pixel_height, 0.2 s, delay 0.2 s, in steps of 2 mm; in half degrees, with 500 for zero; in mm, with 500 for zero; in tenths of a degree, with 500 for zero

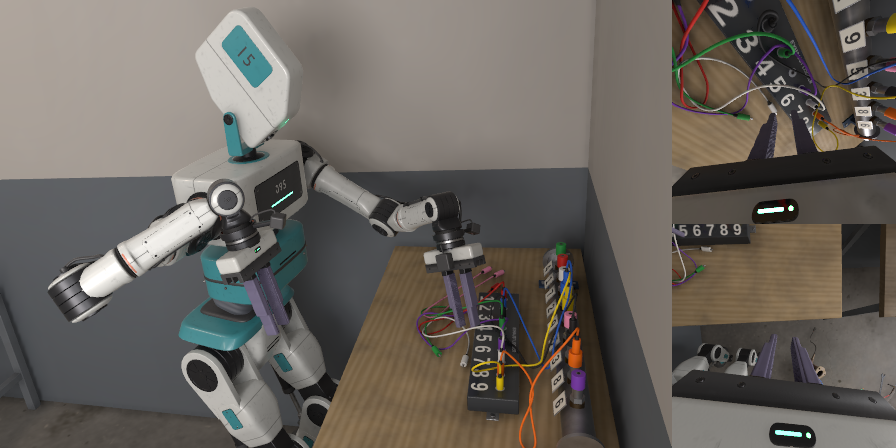R -180 610 1004, 22 97 -11, -44 0 -90, 27. L 208 759 1182, 11 91 -39, 73 -34 -60, 27. Base. Camera 1659, -4 39 92, 99 11 0

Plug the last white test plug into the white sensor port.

R276322524 L459340427489461544500 B500500500
